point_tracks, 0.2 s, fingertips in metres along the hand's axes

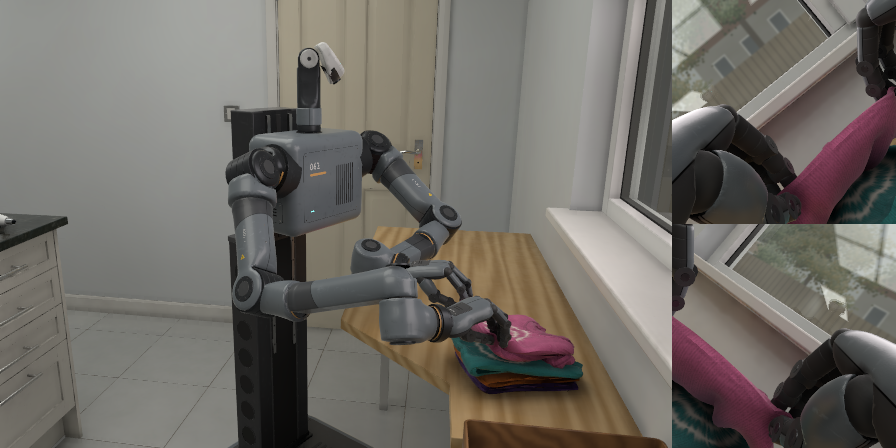R 290 214 1075, 60 66 45, 69 -71 14, 0, tips 17 45 120, 25 60 125, 6 59 125, -13 51 121. L 263 173 1224, 61 79 3, -73 56 39, 1, tips 18 -43 121, 25 -61 125, 6 -60 126, -13 -51 121. Base. Camera 614, 0 -97 -26
0: (457.4, 298.5, 1.022)
1: (486.1, 341.0, 1.074)
2: (493.0, 333.1, 1.077)
3 thumb: (0.017, 0.045, 0.120)
4 index: (0.025, 0.060, 0.125)
5 middle: (0.006, 0.059, 0.125)
6 ring: (-0.013, 0.051, 0.121)
10: (423.8, 259.9, 1.221)
11: (454.0, 306.5, 1.228)
12: (462.0, 301.6, 1.220)
13 thumb: (0.018, -0.043, 0.121)
14 index: (0.025, -0.061, 0.125)
15 middle: (0.006, -0.060, 0.126)
16 ring: (-0.013, -0.051, 0.121)
base: (0.000, 0.000, 0.000)

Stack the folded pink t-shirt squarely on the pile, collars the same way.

0: (457.3, 301.6, 1.022)
1: (485.9, 343.5, 1.075)
2: (492.8, 335.6, 1.078)
3 thumb: (0.022, 0.073, 0.104)
4 index: (0.023, 0.034, 0.113)
5 middle: (0.006, 0.045, 0.119)
6 ring: (-0.013, 0.052, 0.121)
10: (423.7, 261.8, 1.222)
11: (454.1, 308.2, 1.229)
12: (461.8, 303.5, 1.221)
13 thumb: (0.023, -0.074, 0.104)
14 index: (0.023, -0.035, 0.114)
15 middle: (0.006, -0.045, 0.118)
